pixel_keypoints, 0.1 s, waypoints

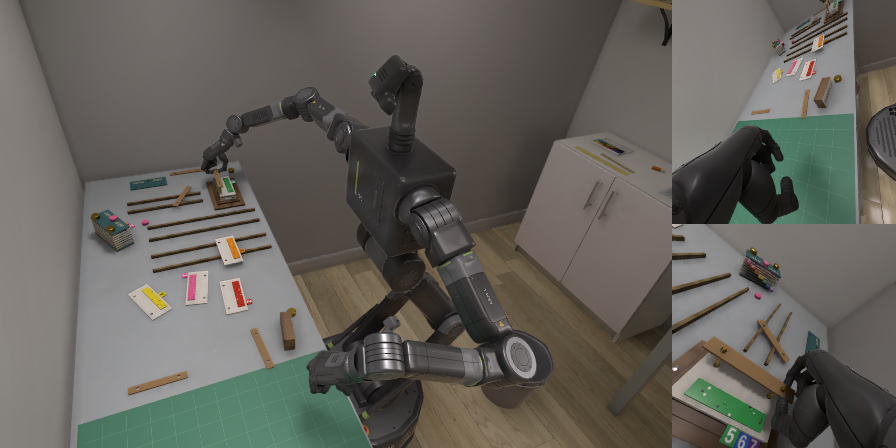R -482 -201 1743, -7 79 60, -93 16 -32, 6, tips 18 32 106, 18 61 108, 7 45 63, -10 43 56, -22 42 51. L -12 349 937, -6 79 60, 89 31 -33, 13, tips 17 -27 106, 17 -67 108, 6 -43 74, -10 -40 66, -21 -39 60. Base. Camera 1811, 6 -79 -61

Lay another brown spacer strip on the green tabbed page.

R377387504382427503378427505t500503499i501495498r500500500l501499501 L496689500501746499486734501t500501501i500500501m500500500r500499499l500500499 B500500500
